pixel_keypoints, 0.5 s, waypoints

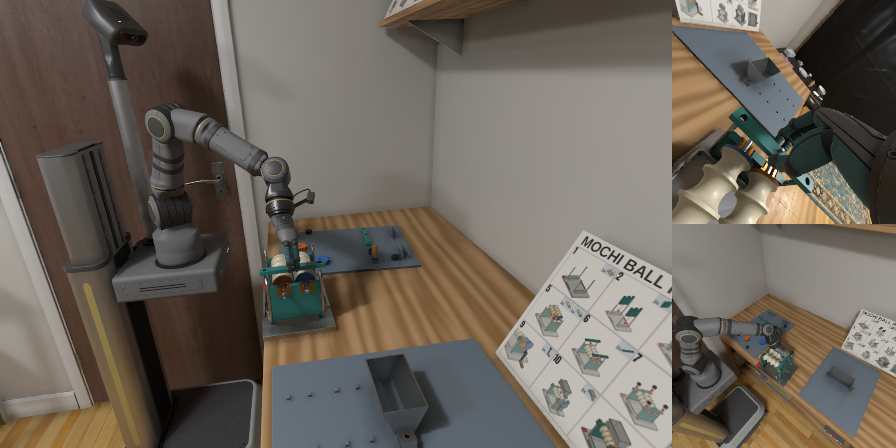R -98 93 891, 5 93 37, 18 35 -92, 13, tips 13 26 104, 20 52 105, 5 52 105. Base. Camera 1391, -5 -93 -37

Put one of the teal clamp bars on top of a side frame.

R452489503456560496457565509t501517494i499491497m500491496 B500500500
